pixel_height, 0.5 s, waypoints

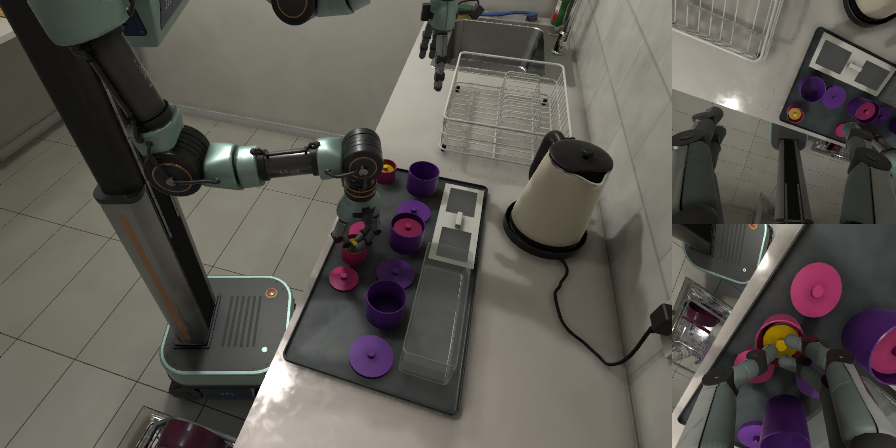R 43 671 578, 0 100 2, 93 0 38, 3, tips 0 -15 145, 12 8 147, -12 1 143. L 215 435 891, 0 100 0, 0 0 -100, 126, tips 0 75 145, 12 -74 147, -12 -74 147. Base. Camera 726, 0 73 69, 100 0 0

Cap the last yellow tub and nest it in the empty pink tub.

R356243051500500500497t500501499i500498499m500500500 L432066291500500500500 B500500500
